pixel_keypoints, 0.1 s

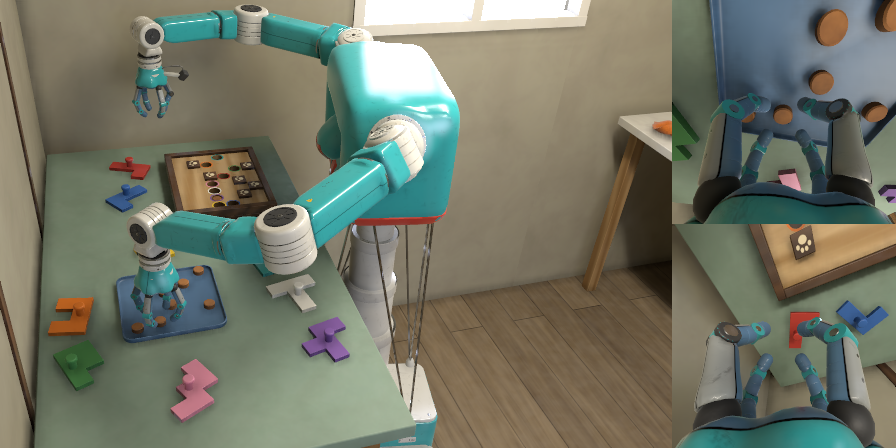R -491 -308 1900, -5 83 55, -75 33 -58, 43, tips 0 -28 123, 28 0 123, 0 28 123, -28 0 123. L -358 181 1431, -7 84 54, 23 -52 82, 43, tips 0 29 123, 28 0 123, 0 -28 124, -29 0 123. Base. Camera 993, 6 -83 -55

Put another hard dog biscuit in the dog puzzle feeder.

R315266500330324501307334499t500500500i500500500m500500500r500500500 L320565502329626497319646508t500489500i489500500m500511500r510500500 B500500500
